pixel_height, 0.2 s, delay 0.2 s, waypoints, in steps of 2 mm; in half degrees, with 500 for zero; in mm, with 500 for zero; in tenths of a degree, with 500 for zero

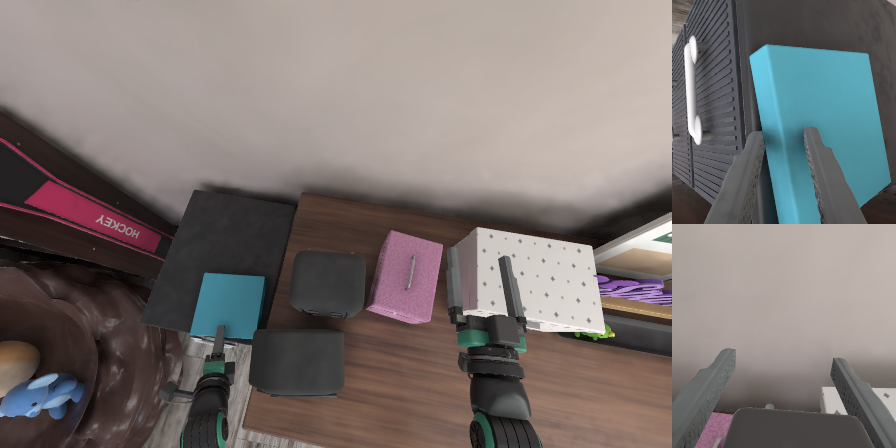R 238 453 113, 12 14 98, 98 11 -13, 80. L -293 763 -10, -26 72 65, 14 -64 76, 33. Base. Camera 1478, 0 93 36, 100 0 0

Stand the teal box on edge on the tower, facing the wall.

R478260512 L218346354497498502499 B500500500
